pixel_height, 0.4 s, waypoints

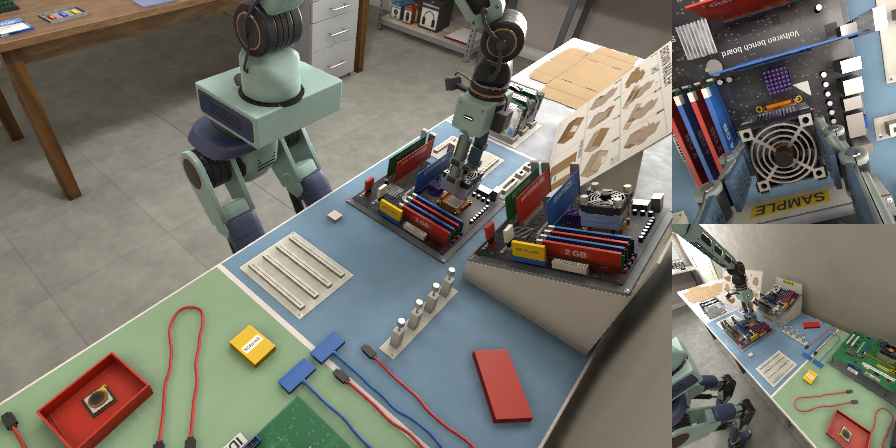R 281 540 726, 0 100 0, 68 0 73, 56. Base. Camera 630, 3 69 73, 100 -5 0

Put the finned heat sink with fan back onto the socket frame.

R460181076500500500491 B500500500
